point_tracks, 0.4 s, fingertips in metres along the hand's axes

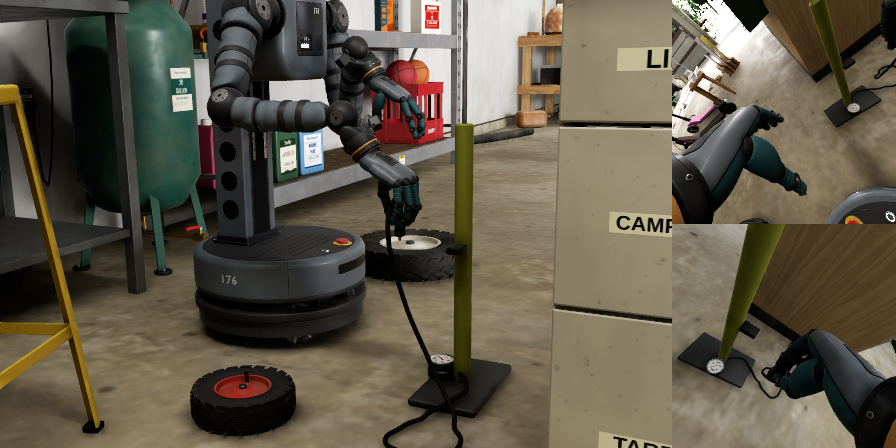R 121 -9 1451, 6 96 26, 87 8 -48, 10, tips 16 34 124, 21 59 126, 5 59 125, -13 58 121, -27 55 109. L 135 -214 1792, 2 98 21, -88 -8 47, 96, tips 15 12 123, 21 -106 124, 4 -106 125, -13 -107 122, -28 -104 102. Camera 670, -3 -98 -21
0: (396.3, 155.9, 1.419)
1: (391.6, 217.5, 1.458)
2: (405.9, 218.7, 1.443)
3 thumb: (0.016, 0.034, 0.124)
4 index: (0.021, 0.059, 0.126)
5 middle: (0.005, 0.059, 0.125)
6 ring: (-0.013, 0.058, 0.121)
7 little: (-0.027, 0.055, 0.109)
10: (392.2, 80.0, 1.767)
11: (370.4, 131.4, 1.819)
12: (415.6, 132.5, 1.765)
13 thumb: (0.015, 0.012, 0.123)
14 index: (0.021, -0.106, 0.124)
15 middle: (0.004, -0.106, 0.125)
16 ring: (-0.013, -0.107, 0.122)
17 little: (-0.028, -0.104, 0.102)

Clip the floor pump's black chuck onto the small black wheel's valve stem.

0: (347.0, 166.5, 1.428)
1: (346.0, 227.7, 1.464)
2: (355.1, 228.6, 1.455)
3 thumb: (0.018, 0.061, 0.112)
4 index: (0.020, 0.042, 0.119)
5 middle: (0.005, 0.051, 0.121)
6 ring: (-0.012, 0.055, 0.120)
7 little: (-0.027, 0.054, 0.108)
10: (392.2, 80.0, 1.767)
11: (370.5, 131.4, 1.819)
12: (415.6, 132.5, 1.765)
